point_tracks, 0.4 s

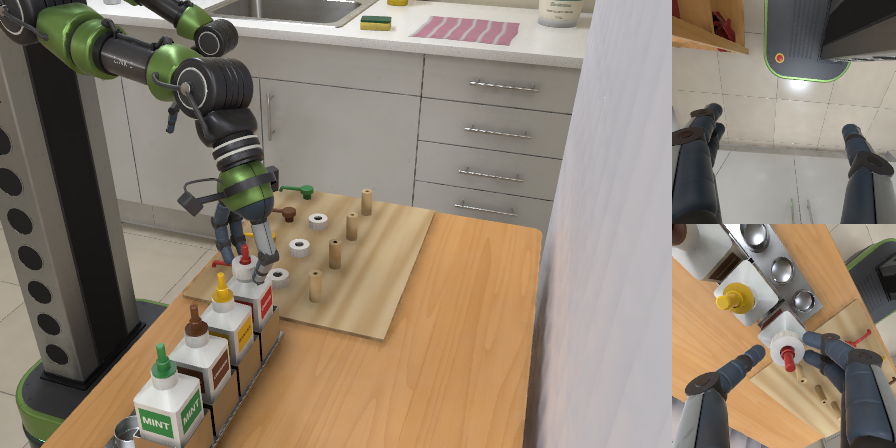R -120 52 857, -6 83 55, -61 -46 64, 41, tips 0 -29 145, 12 29 147, -12 28 146. L -328 -219 1505, -1 86 51, -95 -17 27, 126, tips 0 75 145, 12 -74 147, -12 -74 147. Base. Camera 1394, 1 -86 -50
0: (244.2, 184.2, 0.791)
1: (258.0, 273.0, 0.837)
2: (234.6, 250.3, 0.876)
3: (0.000, -0.029, 0.145)
4: (0.012, 0.029, 0.147)
5: (-0.012, 0.028, 0.146)
10: (191.7, 81.2, 1.445)
11: (169.8, 126.6, 1.525)
12: (224.7, 134.6, 1.486)
13: (0.000, 0.075, 0.145)
14: (0.012, -0.074, 0.147)
15: (-0.012, -0.074, 0.147)
base: (0.000, 0.000, 0.000)

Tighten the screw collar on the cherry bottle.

0: (243.7, 185.0, 0.791)
1: (255.7, 272.3, 0.839)
2: (236.5, 252.2, 0.874)
3: (0.000, -0.025, 0.145)
4: (0.012, 0.024, 0.147)
5: (-0.012, 0.023, 0.146)
